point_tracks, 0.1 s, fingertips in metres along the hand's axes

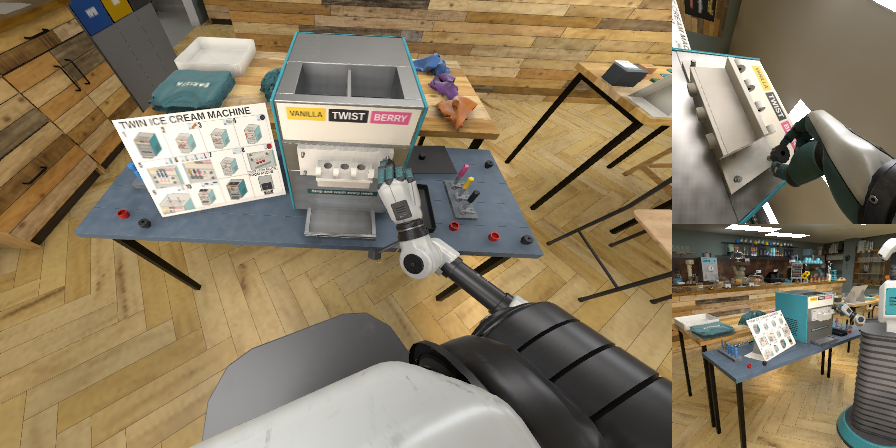R 126 -131 536, 6 -83 56, -55 -49 -68, 15, tips 15 26 124, 15 67 126, 6 44 66, -10 42 59, -21 40 54. Base. Head -20 52. Camera 1364, 3 -55 -83
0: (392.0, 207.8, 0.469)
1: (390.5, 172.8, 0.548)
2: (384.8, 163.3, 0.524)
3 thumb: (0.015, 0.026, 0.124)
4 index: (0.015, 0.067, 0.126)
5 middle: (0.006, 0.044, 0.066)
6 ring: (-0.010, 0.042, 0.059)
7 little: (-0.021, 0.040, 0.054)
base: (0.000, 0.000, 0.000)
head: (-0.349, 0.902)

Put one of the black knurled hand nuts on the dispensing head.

0: (391.8, 206.6, 0.471)
1: (389.2, 170.0, 0.545)
2: (385.9, 164.5, 0.531)
3 thumb: (0.014, 0.031, 0.123)
4 index: (0.015, 0.061, 0.124)
6 ring: (-0.010, 0.041, 0.059)
